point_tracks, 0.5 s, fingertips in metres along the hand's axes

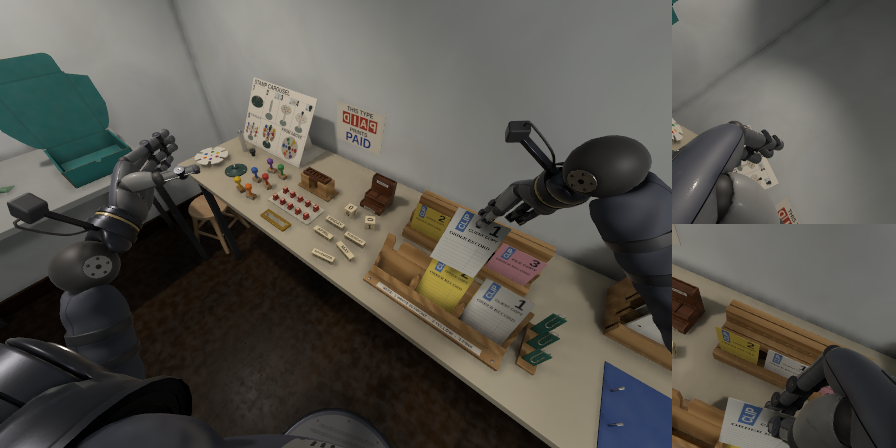R 302 -7 517, -39 59 71, 62 -40 68, 0, tips 15 39 125, 25 50 126, 6 53 126, -10 42 59, -22 40 54. L -283 -128 449, 74 -59 32, 68 62 -39, 96, tips 15 12 123, 21 -106 124, 4 -106 125, -13 -107 122, -28 -104 102. Camera 682, 0 -68 -74
0: (538.4, 178.1, 0.432)
1: (480.9, 221.7, 0.510)
2: (483.1, 217.9, 0.523)
3 thumb: (0.015, 0.039, 0.125)
4 index: (0.025, 0.050, 0.126)
5 middle: (0.006, 0.053, 0.126)
6 ring: (-0.010, 0.042, 0.059)
7 little: (-0.022, 0.040, 0.054)
10: (107.7, 188.5, 0.411)
11: (191.3, 169.1, 0.427)
12: (163.5, 135.9, 0.472)
13 thumb: (0.015, 0.012, 0.123)
14 index: (0.021, -0.106, 0.124)
15 middle: (0.004, -0.106, 0.125)
16 ring: (-0.013, -0.107, 0.122)
17 little: (-0.028, -0.104, 0.102)

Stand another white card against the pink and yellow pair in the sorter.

0: (525.4, 191.5, 0.468)
1: (474.6, 231.2, 0.546)
2: (477.6, 228.1, 0.559)
3 thumb: (0.016, 0.047, 0.122)
4 index: (0.023, 0.046, 0.124)
5 middle: (0.007, 0.050, 0.124)
6 ring: (-0.010, 0.041, 0.060)
7 little: (-0.021, 0.040, 0.054)
10: (107.5, 188.5, 0.411)
11: (191.1, 169.1, 0.427)
12: (163.4, 135.9, 0.472)
